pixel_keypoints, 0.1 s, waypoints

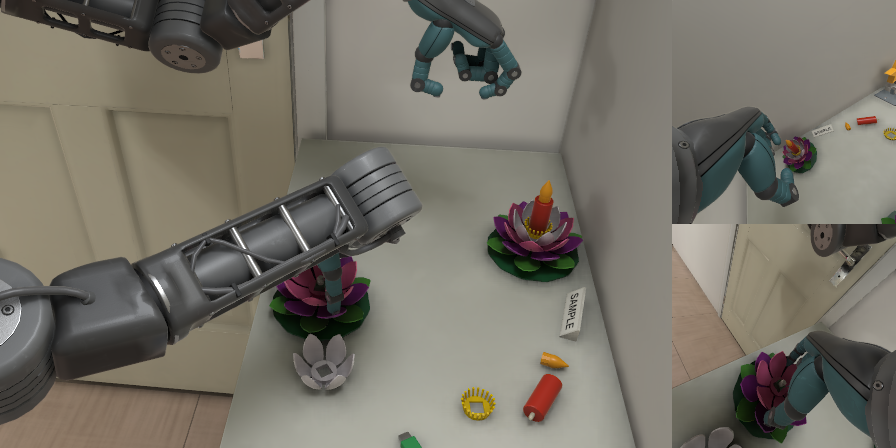R -19 68 856, -2 79 62, -35 -58 73, 51, tips 15 1 124, 15 92 125, 6 44 68, -10 41 61. L 143 -144 800, 0 80 60, -99 -7 8, 25, tips 16 -19 107, 16 -75 107, 6 -43 74, -10 -40 66. Base. Camera 647, 0 -77 -64

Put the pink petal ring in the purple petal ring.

R485462498495611495473550501t500494500i500505500m500500501r500500500 L634160501600312501643316500t500499500i500500501m500500500r500500499
